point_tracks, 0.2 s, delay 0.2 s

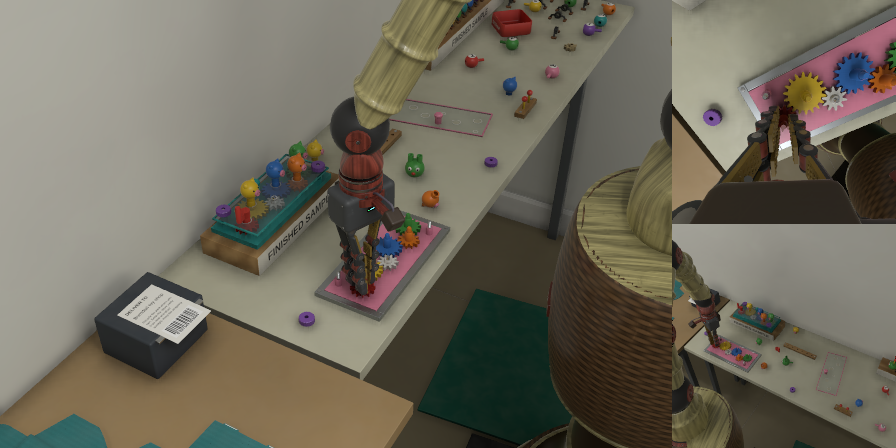R 42 81 1324, 3 78 63, 81 -39 43, 12. Base. Camera 931, -2 -78 -62
0: (360.6, 214.7, 1.249)
1: (353.8, 278.3, 1.317)
2: (369.7, 270.0, 1.331)
base: (0.000, 0.000, 0.000)

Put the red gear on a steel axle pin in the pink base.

0: (360.8, 215.6, 1.250)
1: (351.0, 280.4, 1.316)
2: (372.0, 269.6, 1.334)
